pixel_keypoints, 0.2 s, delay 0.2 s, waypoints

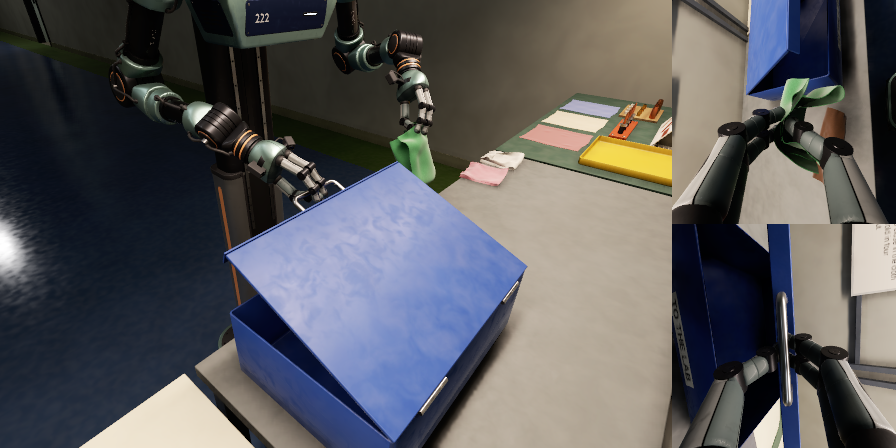R -35 -56 748, 82 57 -8, 33 -59 -74, 0, tips 0 -4 143, 12 1 145, -12 1 144. L 198 -229 950, 9 96 -26, -56 26 79, 0, tips 0 8 147, 12 -6 148, -12 -7 148. Base. Camera 1458, 0 -84 -54

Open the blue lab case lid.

R441356411494420413498408411t500515492i500488493m500489495 L574292500t500481491i500515493m500514494 B500499500
